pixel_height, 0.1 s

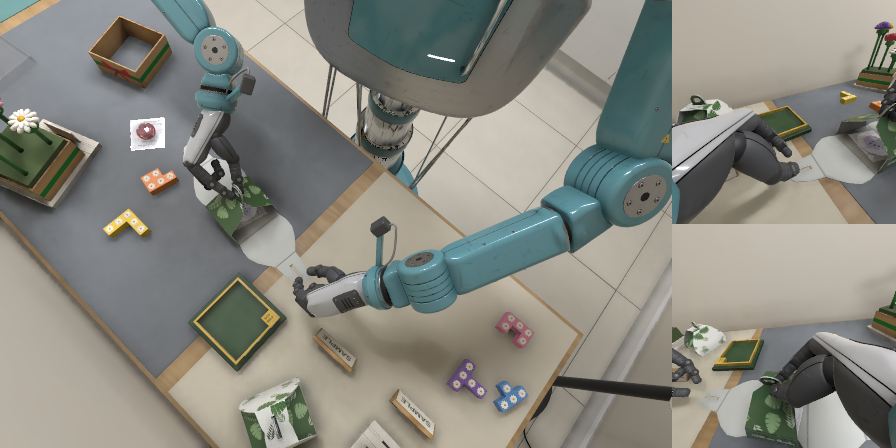R -129 625 264, 47 66 -58, -82 9 -57, 0, tips 16 36 124, 17 51 125, 6 44 66. L 4 655 121, -41 79 46, 75 0 67, 3, tips 15 -33 124, 16 -59 126, 6 -44 74. Base. Camera 705, 8 94 32, 100 -9 0

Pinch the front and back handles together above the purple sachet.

R228185101499500499500t500504499i500496499m500500500 L312286029500500499498t500500500i500502499m500500500 B500500500
